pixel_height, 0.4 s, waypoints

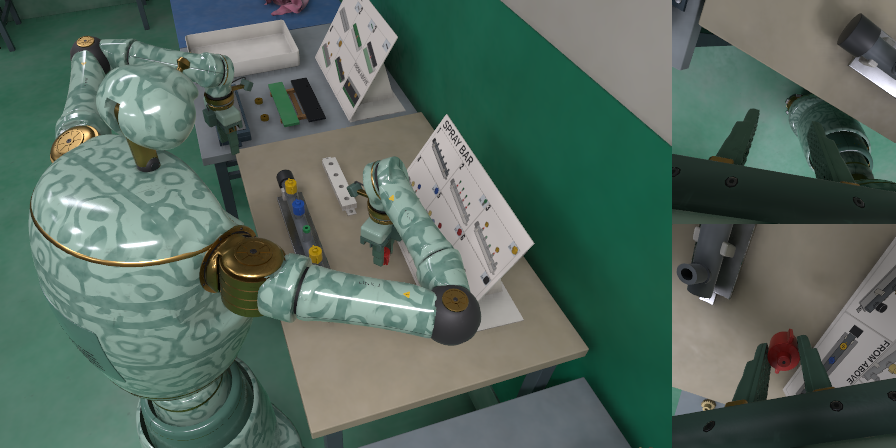R 73 886 759, 0 100 0, 55 0 83, 29. L -300 866 1125, -1 100 0, 56 1 -83, 52. Base. Camera 1023, -2 72 69, 100 3 0

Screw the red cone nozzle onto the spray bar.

R341233134500421500490 L228143156500500500500 B500500500
